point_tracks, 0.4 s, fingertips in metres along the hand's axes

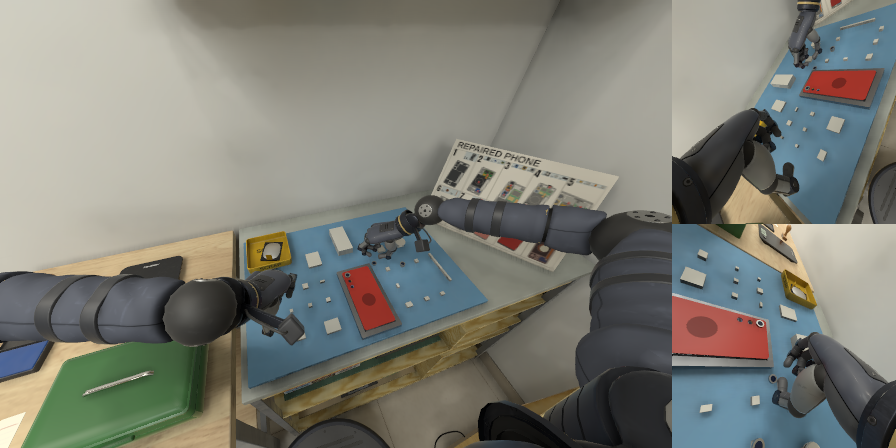R 117 101 681, -4 73 68, -98 -17 12, 8, tips 17 31 106, 18 63 108, 6 44 74, -9 40 66, -21 39 59. L -109 178 462, 0 73 68, -29 65 -70, 28, tips 16 -17 107, 16 -77 107, 6 -43 74, -10 -40 66, -21 -39 60. Base. Camera 1459, 0 -73 -68
0: (380.5, 228.0, 0.599)
1: (378.0, 257.1, 0.679)
2: (368.8, 255.4, 0.682)
3 thumb: (0.017, 0.031, 0.106)
4 index: (0.018, 0.063, 0.108)
5 middle: (0.006, 0.044, 0.074)
6 ring: (-0.009, 0.040, 0.066)
7 little: (-0.021, 0.039, 0.059)
10: (270.5, 275.8, 0.381)
11: (276.5, 320.4, 0.445)
12: (287.1, 298.9, 0.479)
13 thumb: (0.016, -0.017, 0.107)
14 index: (0.016, -0.077, 0.107)
15 middle: (0.006, -0.043, 0.074)
16 ring: (-0.010, -0.040, 0.066)
17 little: (-0.021, -0.039, 0.060)
base: (0.000, 0.000, 0.000)

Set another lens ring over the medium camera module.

0: (380.5, 228.7, 0.602)
1: (378.1, 257.5, 0.682)
2: (368.9, 255.8, 0.686)
3 thumb: (0.017, 0.030, 0.106)
4 index: (0.017, 0.064, 0.108)
5 middle: (0.006, 0.044, 0.075)
6 ring: (-0.010, 0.040, 0.065)
10: (270.4, 275.9, 0.380)
11: (276.5, 320.5, 0.445)
12: (287.1, 299.1, 0.479)
13 thumb: (0.016, -0.017, 0.106)
14 index: (0.016, -0.076, 0.107)
15 middle: (0.006, -0.044, 0.074)
16 ring: (-0.010, -0.041, 0.065)
